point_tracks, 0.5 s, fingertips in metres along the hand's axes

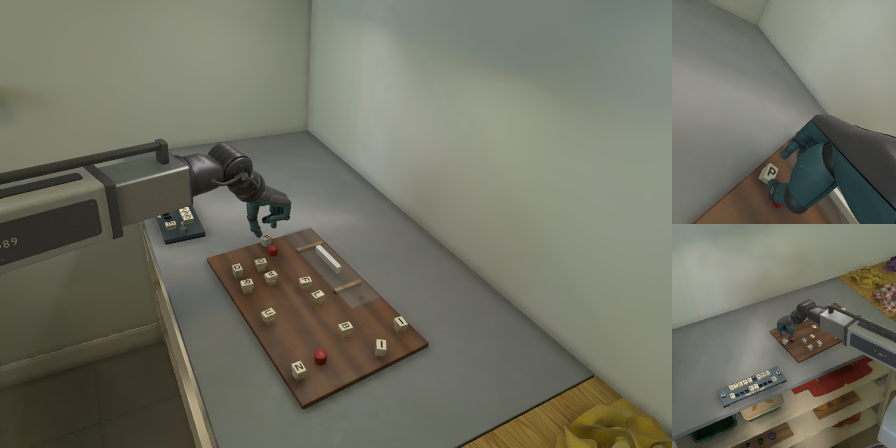R -160 8 1067, -7 84 54, 59 -40 70, 15, tips 15 24 122, 15 72 123, 7 36 86, -9 31 78, -19 32 70. Base. Camera 654, 6 -84 -54
0: (264.6, 180.0, 1.002)
1: (260.0, 229.6, 1.055)
2: (270.6, 223.4, 1.079)
3 thumb: (0.015, 0.024, 0.122)
4 index: (0.015, 0.072, 0.123)
5 middle: (0.007, 0.036, 0.086)
6 ring: (-0.009, 0.031, 0.078)
7 little: (-0.019, 0.032, 0.070)
base: (0.000, 0.000, 0.000)

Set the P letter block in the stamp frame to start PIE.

0: (265.2, 186.8, 1.011)
1: (260.8, 235.7, 1.064)
2: (271.0, 229.5, 1.088)
6 ring: (-0.009, 0.031, 0.077)
7 little: (-0.018, 0.032, 0.070)
